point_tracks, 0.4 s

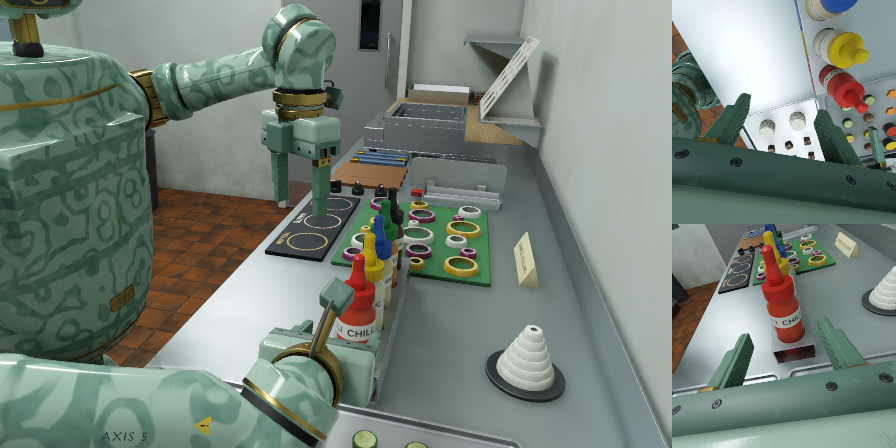R 5 133 584, 23 -8 97, 97 13 -22, 72. L -51 -34 705, -3 92 39, 71 29 -64, 72. Base. Camera 1387, 2 -92 -39
0: (310.2, 373.5, 0.468)
1: (301.7, 328.9, 0.594)
2: (377.6, 342.9, 0.574)
10: (298.5, 113.8, 0.659)
11: (321.1, 207.6, 0.676)
12: (278.3, 190.8, 0.735)
base: (0.000, 0.000, 0.000)

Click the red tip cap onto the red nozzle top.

done
